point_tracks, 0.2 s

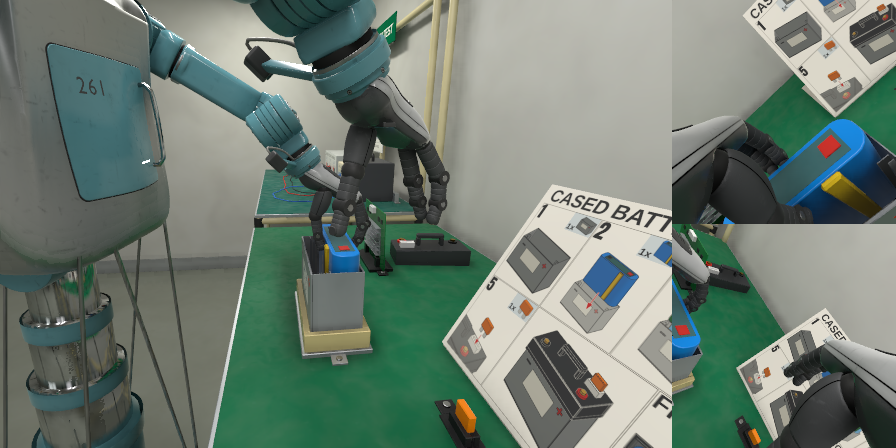R 52 -7 369, -2 96 27, 83 -13 54, 96, tips 15 -12 123, 21 106 124, 4 106 125. L 3 32 614, -3 96 27, -98 2 -19, 39, tips 15 -19 125, 21 -73 126, 4 -74 125. Base. Camera 345, 2 -96 -27
0: (392.3, 93.6, 0.337)
1: (338.8, 223.4, 0.338)
2: (423.9, 209.7, 0.400)
3: (0.015, -0.012, 0.123)
4: (0.021, 0.106, 0.124)
5: (0.004, 0.106, 0.125)
10: (339.2, 172.0, 0.582)
11: (320.1, 242.0, 0.608)
12: (353.5, 240.9, 0.620)
13: (0.015, -0.019, 0.125)
14: (0.021, -0.073, 0.126)
15: (0.004, -0.074, 0.125)
base: (0.000, 0.000, 0.000)

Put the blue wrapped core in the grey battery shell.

0: (392.6, 94.0, 0.337)
1: (339.0, 223.9, 0.338)
2: (424.1, 210.1, 0.400)
10: (339.2, 172.1, 0.582)
11: (319.3, 242.0, 0.608)
12: (353.5, 241.0, 0.620)
13: (0.015, -0.019, 0.124)
14: (0.022, -0.074, 0.126)
15: (0.004, -0.076, 0.125)
